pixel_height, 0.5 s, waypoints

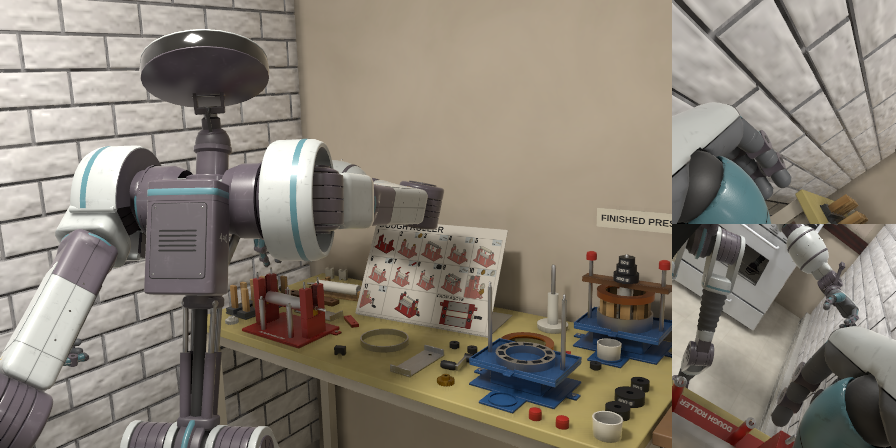R -212 469 1813, 0 100 2, -67 1 -74, 5, tips 27 34 154, 30 80 155, 7 39 92. L -658 594 1480, 86 4 52, 52 3 -86, 60, tips 21 -18 153, 30 -98 155, 6 -98 155. Base. Camera 675, -1 20 98, 100 5 0

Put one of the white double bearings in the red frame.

R270257206500500500504t500500500i500500500m500509489 L076350082500500500499t500500500i500500500m500500500 B505510499
